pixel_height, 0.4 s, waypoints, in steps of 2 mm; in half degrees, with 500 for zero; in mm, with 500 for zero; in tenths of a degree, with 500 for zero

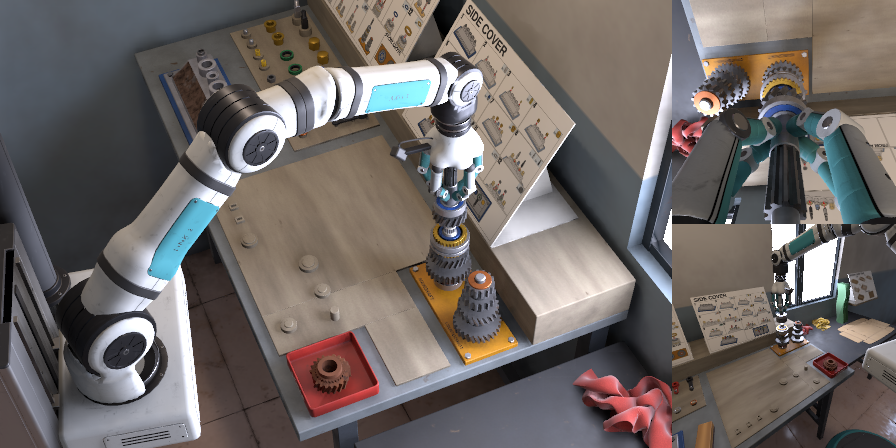R 131 1333 1302, 0 100 0, 60 0 80, 18, tips 0 -17 146, 17 -6 146, 10 14 146, -10 14 146, -16 -5 146. Base. Camera 2407, -4 74 68, 100 6 0

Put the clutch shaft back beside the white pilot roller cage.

R450188536500500500485t500524484i469510476m482472476r518474476l531510475 B500500500
